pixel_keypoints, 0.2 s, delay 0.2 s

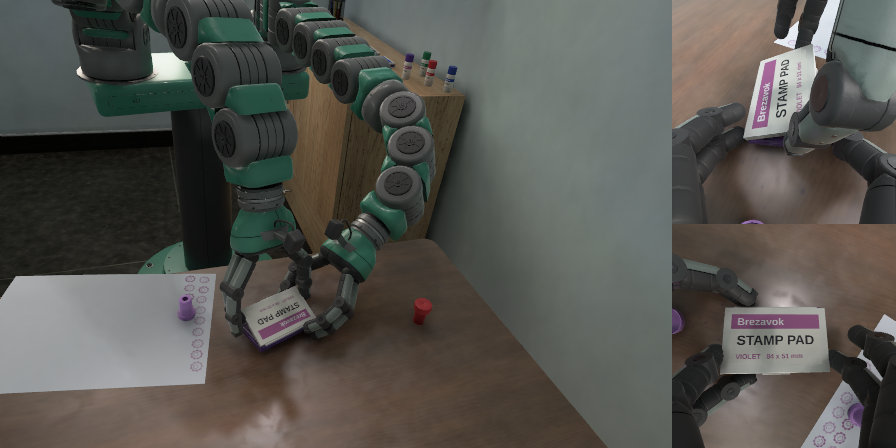R -92 115 646, 4 94 33, -74 25 -63, 95, tips 0 -59 145, 12 62 147, -12 44 148. L -55 129 680, -66 72 -21, -65 -41 64, 65, tips 0 41 145, 12 -40 146, -12 -41 147. Camera 519, 12 -81 -57

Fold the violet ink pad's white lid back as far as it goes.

R432504493465602496407641511t500524500i500500500m500471495 L524521504453583512494635497t500508501i500492500m500493500
